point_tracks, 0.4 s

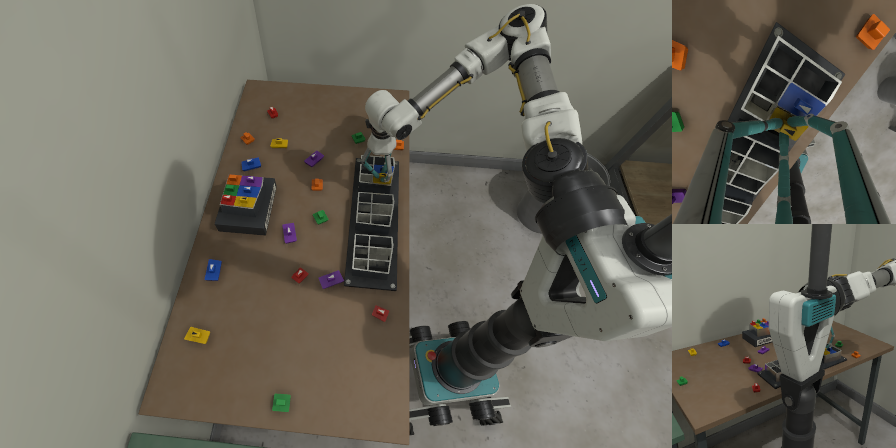R 149 -161 1253, 8 51 86, 99 3 -11, 9, tips 0 -9 198, 10 6 199, -11 6 199. Base. Camera 1946, 0 -50 -86
0: (380.5, 150.7, 1.150)
1: (375.1, 174.8, 1.255)
2: (384.0, 174.9, 1.251)
3: (0.000, -0.009, 0.198)
4: (0.010, 0.006, 0.199)
5: (-0.011, 0.006, 0.199)
base: (0.000, 0.000, 0.000)

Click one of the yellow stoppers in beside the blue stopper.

0: (380.2, 153.5, 1.161)
1: (375.4, 177.1, 1.265)
2: (383.1, 177.2, 1.263)
3: (0.000, 0.000, 0.195)
4: (-0.014, -0.002, 0.189)
5: (0.013, -0.001, 0.189)
